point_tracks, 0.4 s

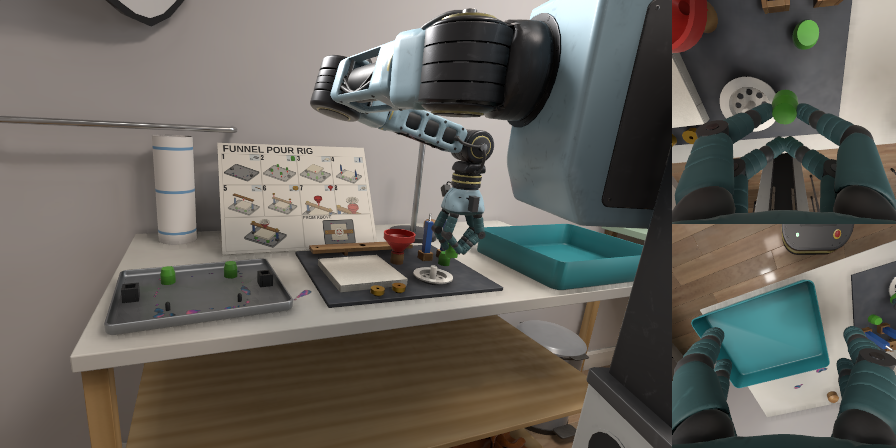R 571 -142 839, -6 96 26, -100 -5 -4, 112, tips 19 -66 131, 19 66 131, -19 66 131, -19 -66 131. L 267 51 847, -5 96 26, 98 0 21, 18, tips 19 18 129, 19 -16 130, -19 -4 126, -19 6 126. Base. Camera 338, 6 -96 -26
0: (608.3, 101.4, 0.809)
1: (624.1, 160.2, 0.842)
2: (565.9, 156.9, 0.837)
3: (0.019, -0.066, 0.131)
4: (0.019, 0.066, 0.131)
5: (-0.019, 0.066, 0.131)
6: (-0.019, -0.066, 0.131)
10: (463.3, 192.9, 0.815)
11: (463.3, 246.0, 0.851)
12: (447.8, 246.3, 0.843)
13: (0.019, 0.018, 0.129)
14: (0.019, -0.016, 0.130)
15: (-0.019, -0.004, 0.126)
16: (-0.019, 0.006, 0.126)
base: (0.000, 0.000, 0.000)

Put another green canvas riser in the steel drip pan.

0: (607.7, 101.2, 0.808)
1: (623.5, 160.0, 0.842)
2: (565.4, 156.8, 0.837)
10: (422.8, 191.5, 0.776)
11: (420.4, 246.9, 0.812)
12: (412.1, 248.1, 0.801)
13: (0.019, -0.010, 0.115)
14: (0.019, 0.025, 0.101)
15: (-0.019, 0.025, 0.104)
16: (-0.019, -0.023, 0.105)
